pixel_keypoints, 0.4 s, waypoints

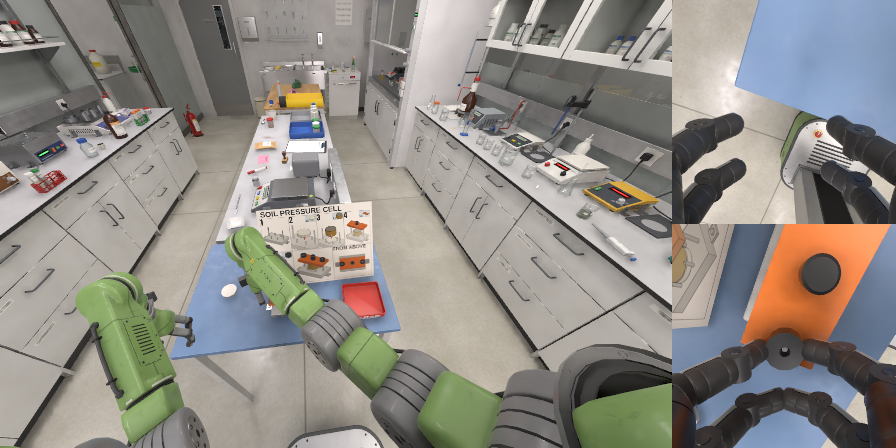R -231 237 741, 0 73 68, 52 58 -63, 19, tips 19 -16 145, 18 18 145, -18 4 141, -18 -5 141. L -448 329 619, 0 73 68, 90 -30 32, 56, tips 18 37 147, 18 -36 146, -18 -36 146, -18 36 146. Base. Camera 772, 0 -73 -68

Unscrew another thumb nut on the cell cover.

R425578488430608475437609505t500539474i500448459m500462468r500538468 L314648500355665502320686498t500500500i500500500m500500500r500500500 B500500500
